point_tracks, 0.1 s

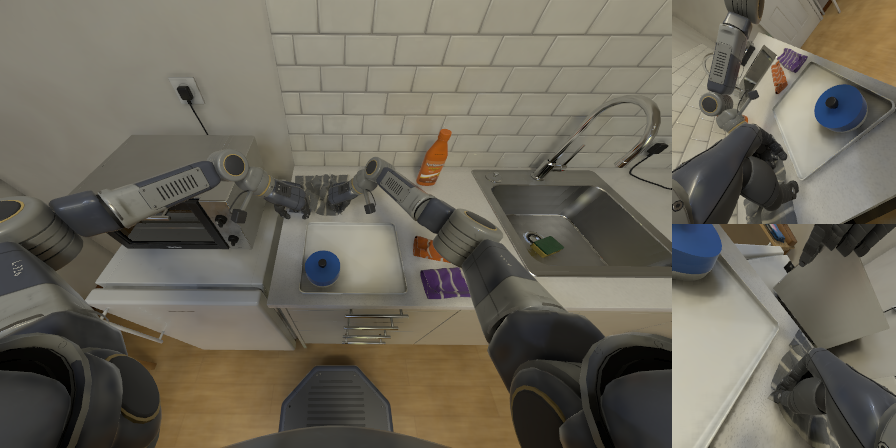R 11 -53 823, 0 41 91, -100 -1 0, 0, tips 15 42 126, 16 56 127, 7 43 70, -10 40 63, -21 39 56. L -118 -23 658, -1 41 91, -100 -1 0, 19, tips 15 -23 124, 15 -71 125, 7 -43 75, -10 -40 66, -21 -39 60. Base. Head 0 52. Camera 1540, 0 -62 -79
0: (338.5, 191.1, 0.713)
1: (340.8, 208.7, 0.823)
2: (335.3, 208.7, 0.823)
3: (0.015, 0.042, 0.126)
4: (0.016, 0.056, 0.127)
5: (0.007, 0.043, 0.070)
6: (-0.010, 0.040, 0.063)
7: (-0.021, 0.039, 0.056)
10: (287.2, 193.4, 0.548)
11: (288.3, 215.2, 0.658)
12: (301.7, 215.3, 0.658)
13: (0.015, -0.023, 0.124)
14: (0.015, -0.071, 0.125)
15: (0.007, -0.043, 0.075)
16: (-0.010, -0.040, 0.066)
17: (-0.021, -0.039, 0.060)
base: (0.000, 0.000, 0.000)
head: (-0.001, 0.900)

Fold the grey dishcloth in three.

0: (342.1, 189.2, 0.708)
1: (343.9, 207.2, 0.818)
2: (338.4, 207.2, 0.818)
3: (0.017, 0.063, 0.118)
4: (0.020, 0.031, 0.117)
5: (0.007, 0.043, 0.067)
6: (-0.010, 0.040, 0.060)
7: (-0.020, 0.039, 0.054)
10: (287.3, 193.4, 0.548)
11: (288.3, 215.1, 0.657)
12: (301.7, 215.3, 0.657)
